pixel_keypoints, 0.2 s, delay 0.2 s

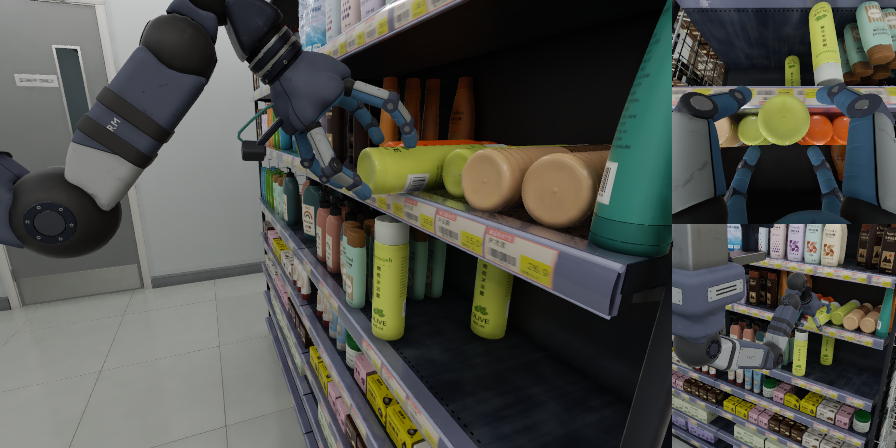R 43 -83 447, 66 61 43, 22 -71 67, 99, tips 0 -58 147, 58 0 147, 0 57 146, -58 0 147. Base. Camera 1252, -1 -96 -28

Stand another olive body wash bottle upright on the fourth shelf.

R466298502523451498537367504t500500500i500500500m500500500r500500500 B500500500
